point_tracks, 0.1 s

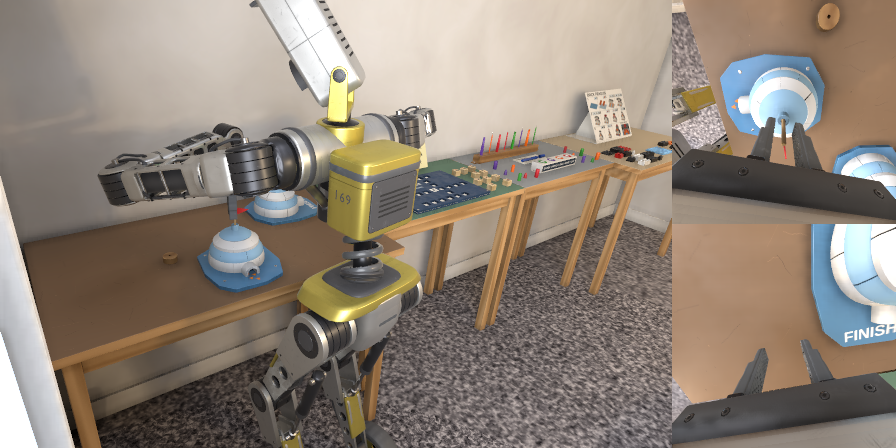R -32 -63 1567, -5 90 44, -58 -38 72, 46. L -279 -31 1274, -4 89 45, -30 -44 85, 25. Base. Camera 701, 5 -90 -44
0: (326.8, 169.7, 1.514)
1: (331.0, 207.5, 1.543)
2: (319.7, 200.4, 1.591)
10: (228.9, 169.4, 1.220)
11: (230.6, 207.9, 1.293)
12: (232.5, 214.9, 1.254)
base: (0.000, 0.000, 0.000)

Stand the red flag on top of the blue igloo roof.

10: (228.8, 168.1, 1.219)
11: (230.6, 206.8, 1.291)
12: (232.5, 213.7, 1.253)
